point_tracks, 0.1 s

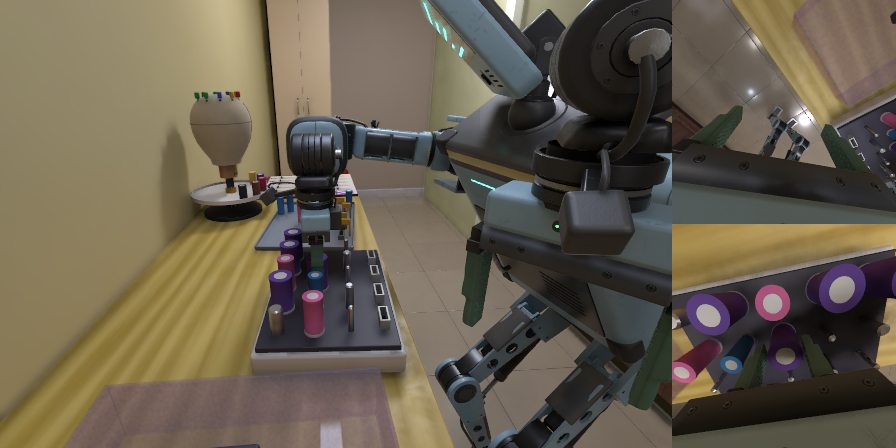R -34 77 640, 1 92 38, -5 -38 92, 48. L 169 95 273, 2 93 37, -69 -26 68, 110. Base. Camera 414, -2 -93 -38
0: (314.4, 204.0, 0.594)
1: (316.8, 273.5, 0.609)
2: (316.7, 255.6, 0.672)
10: (583.3, 199.2, 0.228)
11: (468.0, 307.0, 0.317)
12: (651.9, 389.8, 0.228)
base: (0.000, 0.000, 0.000)

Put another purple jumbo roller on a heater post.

0: (314.2, 203.3, 0.594)
1: (316.7, 273.7, 0.606)
2: (316.7, 254.4, 0.674)
10: (583.3, 198.6, 0.228)
11: (468.0, 306.5, 0.317)
12: (651.9, 389.1, 0.229)
